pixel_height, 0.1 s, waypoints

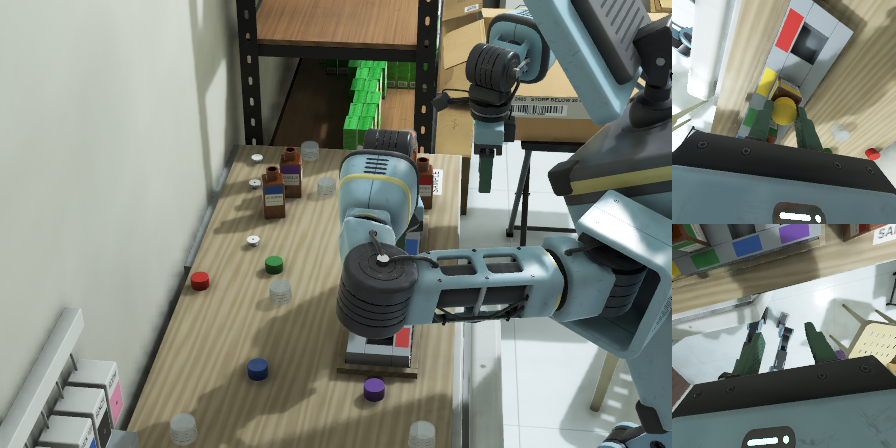R 253 922 1544, 1 100 0, 12 0 99, 56. L 71 975 1356, 0 100 -1, -99 0 -13, 31. Base. Camera 1102, 0 55 83, 100 1 0

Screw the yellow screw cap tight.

R484175181500500500500 L384264125500502500494 B500500500
